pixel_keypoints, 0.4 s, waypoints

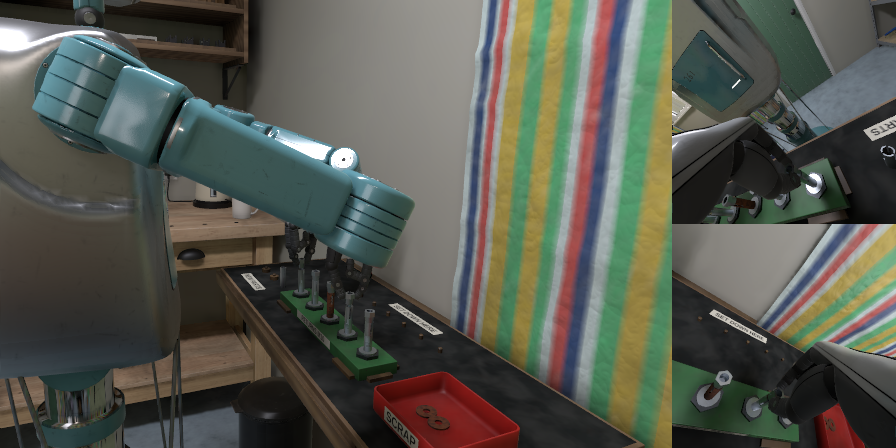R 24 120 892, -4 98 21, 100 3 6, 5, tips 15 33 124, 16 61 125, 7 45 62. L -74 74 1089, -5 98 21, 73 -11 67, 5, tips 15 -32 125, 16 -59 126, 7 -45 63. Base. Camera 422, 4 -98 -21

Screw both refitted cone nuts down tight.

R516501501506602492520598509t500496500i500503500m500500500 L467468500467548506462553494t500505500i499495500m500500501 B500500500
